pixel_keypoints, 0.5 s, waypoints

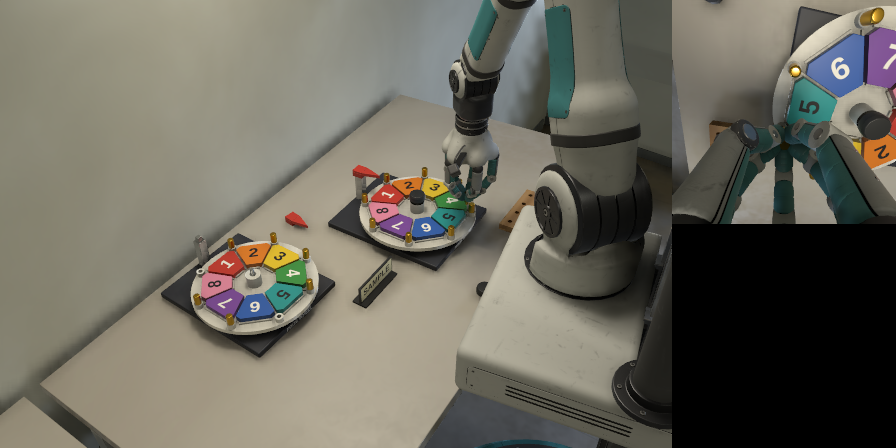R 261 -63 1300, 8 77 64, -18 -62 76, 6, tips 0 -11 146, 11 -3 146, 6 10 146, -7 9 146, -10 -3 146. Base. Camera 912, -7 -77 -63

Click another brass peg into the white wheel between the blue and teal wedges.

R571417454573505451570483462t500524483i468509473m481473473r521473473l530511475 B500500500
